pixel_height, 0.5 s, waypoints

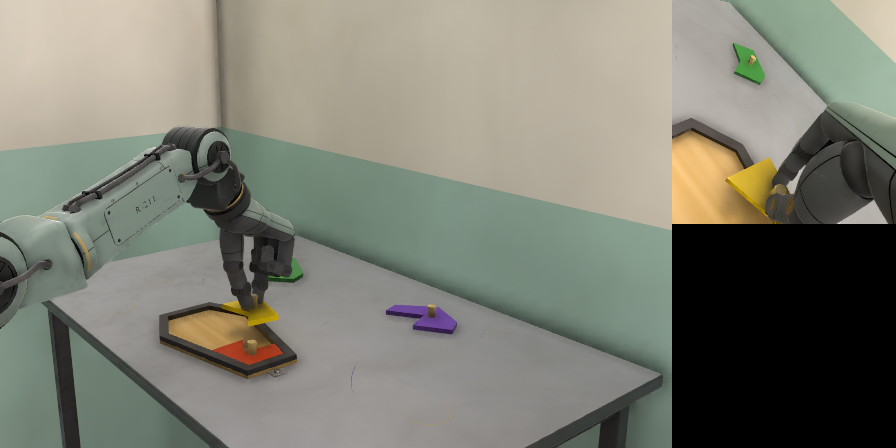R -121 413 1084, 1 100 0, 57 0 82, 2, tips 19 39 148, 22 65 150, 8 54 76, -14 52 68. Camera 483, 0 27 96, 100 0 0

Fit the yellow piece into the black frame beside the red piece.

R247300064501491501498t501509497i502490497m500499501r500499500
